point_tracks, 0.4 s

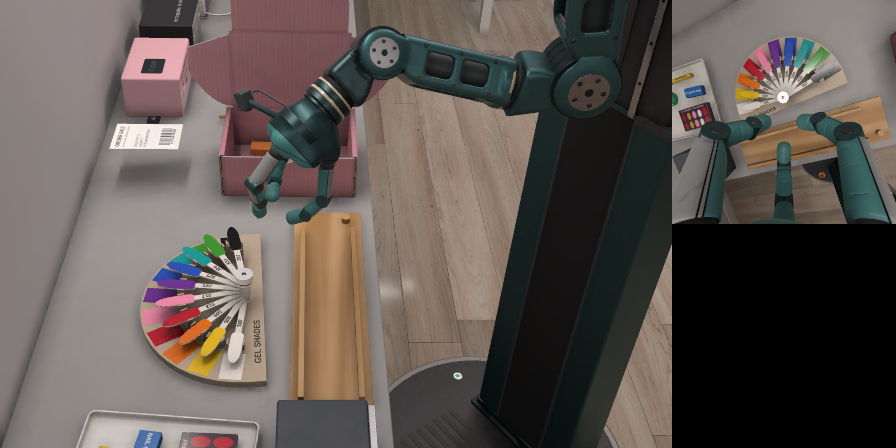R -80 -26 1142, -36 76 55, 69 -17 70, 35, tips 0 -26 152, 22 13 152, -22 13 152. Base. Camera 897, 3 -77 -64
0: (306.2, 130.8, 1.077)
1: (259.9, 206.9, 1.123)
2: (290.5, 200.5, 1.162)
3: (0.000, -0.026, 0.152)
4: (0.022, 0.013, 0.152)
5: (-0.022, 0.013, 0.152)
base: (0.000, 0.000, 0.000)

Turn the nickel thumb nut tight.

done
